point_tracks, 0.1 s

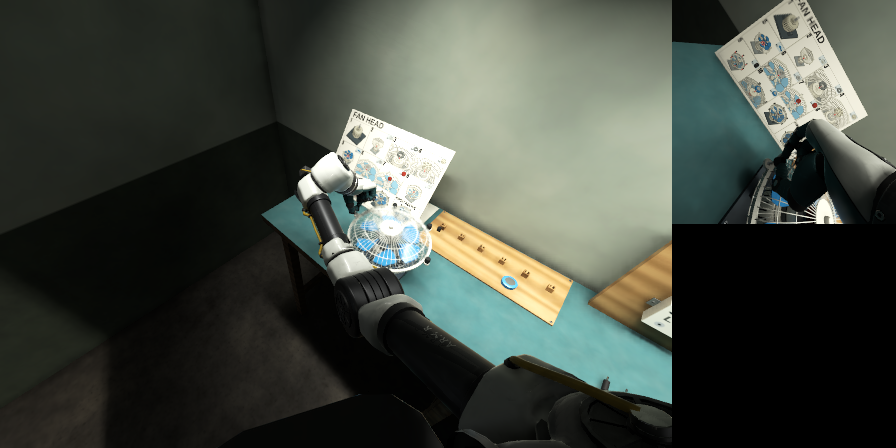R 70 -44 819, 20 74 64, 50 -64 58, 2, tips 19 34 106, 19 57 108, 7 45 63, -10 43 56, -22 41 51. Base. Head -15 46. Camera 708, 0 -69 -73
0: (351.9, 173.8, 0.742)
1: (356.7, 210.4, 0.813)
2: (360.0, 205.9, 0.826)
3: (0.019, 0.034, 0.106)
4: (0.019, 0.057, 0.108)
5: (0.007, 0.045, 0.063)
6: (-0.010, 0.043, 0.056)
7: (-0.022, 0.041, 0.051)
base: (0.000, 0.000, 0.000)
head: (-0.262, 0.802)

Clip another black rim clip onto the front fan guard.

0: (351.7, 174.6, 0.745)
1: (357.0, 210.8, 0.816)
2: (360.0, 206.7, 0.827)
3: (0.019, 0.040, 0.104)
4: (0.020, 0.051, 0.104)
5: (0.007, 0.044, 0.063)
6: (-0.010, 0.043, 0.055)
7: (-0.021, 0.041, 0.051)
head: (-0.261, 0.802)
